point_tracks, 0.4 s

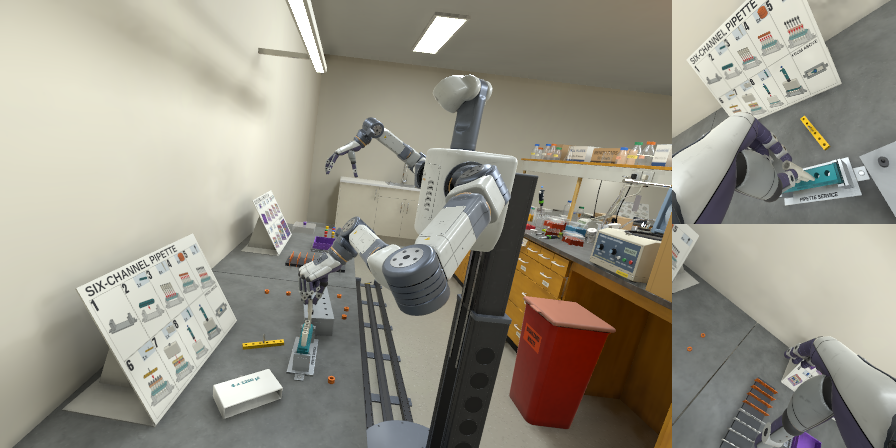R 24 -211 1424, -12 97 22, -99 -11 -4, 96, tips 15 -12 123, 21 106 124, 4 106 125, -13 107 122, -28 104 102. L -71 205 931, -12 97 22, 96 6 26, 2, tips 15 -34 124, 16 -57 126, 7 -45 65, -10 -42 57, -22 -41 52. Base. Camera 565, 12 -97 -22
0: (344.5, 142.4, 1.398)
1: (354.8, 173.7, 1.426)
2: (326.9, 170.3, 1.422)
3: (0.015, -0.012, 0.123)
4: (0.021, 0.106, 0.124)
5: (0.004, 0.106, 0.125)
6: (-0.013, 0.107, 0.122)
7: (-0.028, 0.104, 0.102)
10: (313.7, 256.7, 0.905)
11: (312.9, 298.8, 0.934)
12: (304.9, 298.7, 0.928)
13: (0.015, -0.034, 0.124)
14: (0.016, -0.057, 0.126)
15: (0.007, -0.045, 0.065)
16: (-0.010, -0.042, 0.057)
17: (-0.022, -0.041, 0.052)
base: (0.000, 0.000, 0.000)

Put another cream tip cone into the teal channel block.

0: (344.4, 142.4, 1.398)
1: (354.7, 173.7, 1.426)
2: (326.9, 170.4, 1.422)
10: (316.1, 260.8, 0.909)
11: (312.0, 302.1, 0.940)
12: (304.8, 301.6, 0.934)
13: (0.017, -0.041, 0.122)
14: (0.017, -0.050, 0.124)
16: (-0.011, -0.043, 0.057)
17: (-0.021, -0.040, 0.053)
